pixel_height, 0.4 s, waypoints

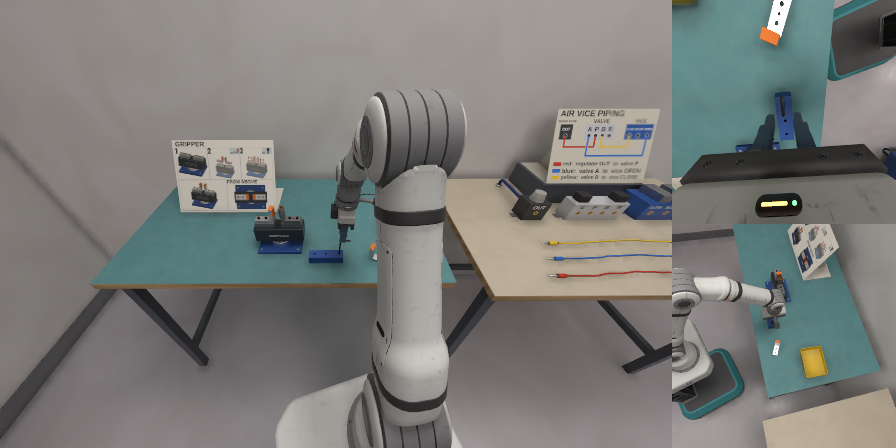R 22 547 567, -8 100 -1, 0 -1 -100, 26. Base. Head -17 41. Camera 669, 0 66 75, 100 0 0

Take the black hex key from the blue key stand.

R340245066501500500500 B500500500 E500500
